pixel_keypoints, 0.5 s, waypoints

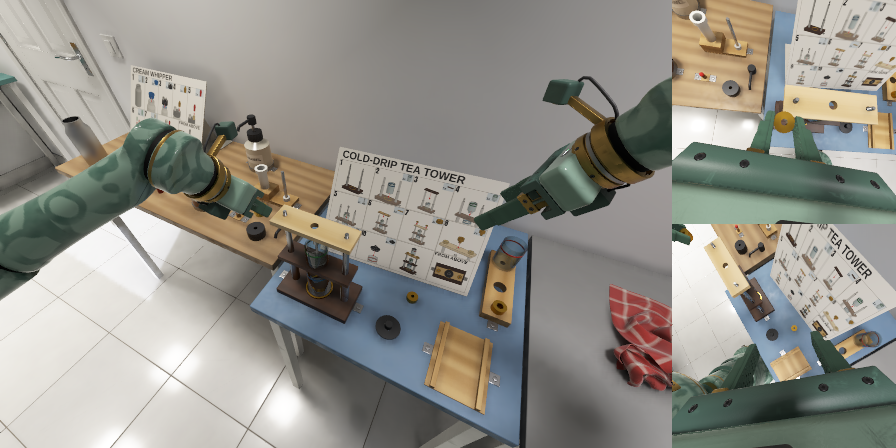R 235 -25 409, -34 34 88, 73 -49 48, 73. L -149 -32 546, 31 25 92, 84 39 -38, 26. Base. Head -4 45. Camera 664, 0 -70 -71

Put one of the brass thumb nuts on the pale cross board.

R754408501646496501675452501 L391436504440476505425466499 B500500500 E501500
